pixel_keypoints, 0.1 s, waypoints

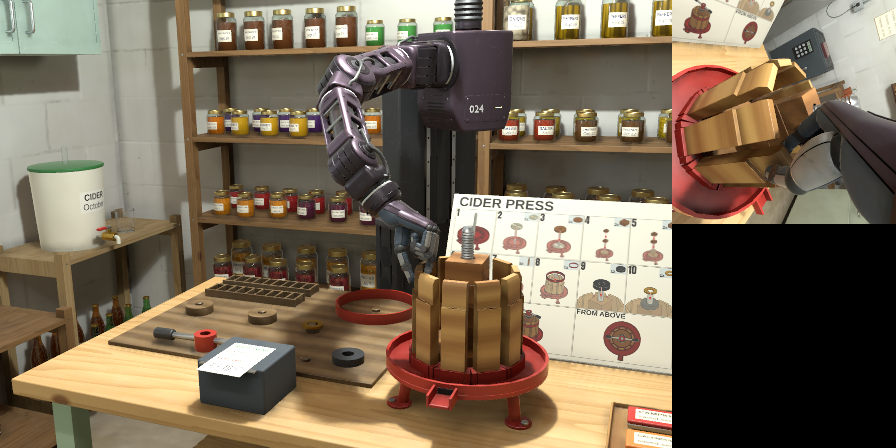R 128 78 1120, 2 99 -13, 99 -3 -10, 2, tips 14 28 105, 14 48 106, 6 38 53, -8 36 47, -18 35 43. Base. Camera 526, -2 -98 -22

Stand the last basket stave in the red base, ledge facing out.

R579461500572576500591575500t500494500i500506500m500500500r500499500l500499501 B500500500
